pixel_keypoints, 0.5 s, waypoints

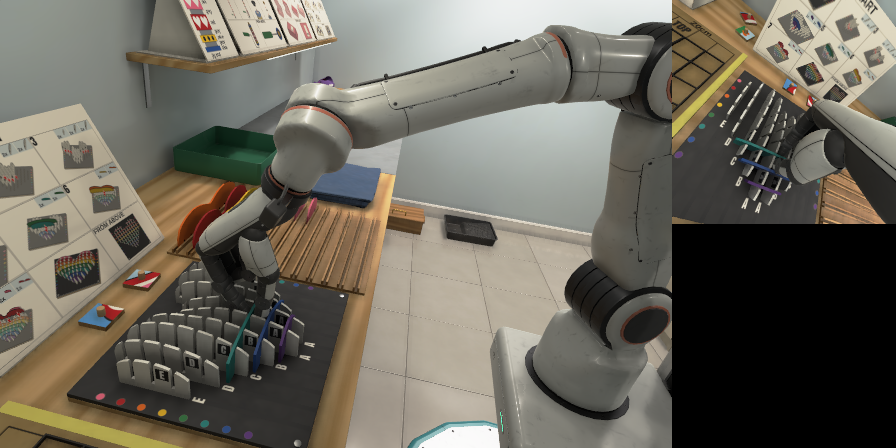R -126 124 617, 11 89 44, -95 -4 32, 0, tips 21 52 177, 23 79 178, 9 64 89, -15 61 79, -31 60 72. Base. Camera 1302, 12 -88 -46

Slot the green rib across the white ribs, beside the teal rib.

R399510493421618494410616494t500498500i499502500m500495508r501497509l501495507 B501501500
